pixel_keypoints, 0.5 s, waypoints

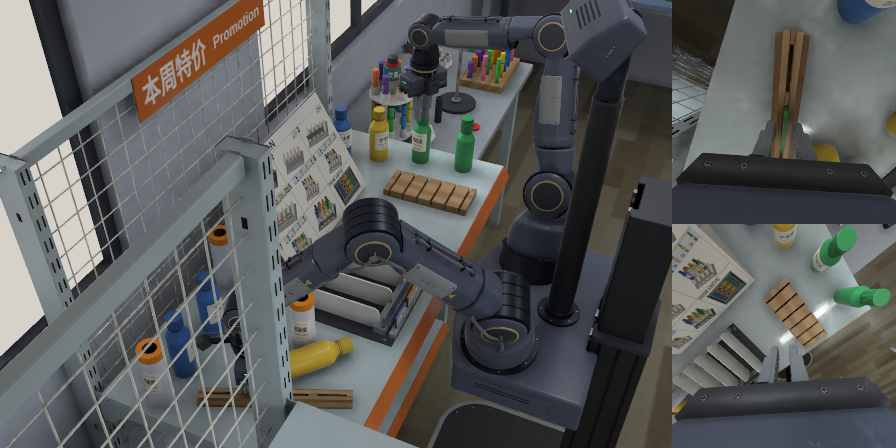R 215 -276 1912, 2 78 63, 87 -33 37, 14. L -165 332 1549, 3 77 63, 4 -63 77, 26. Base. Camera 1278, -2 -77 -64

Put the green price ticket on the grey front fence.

R586271500 L413683501420735494418747507 B500500500
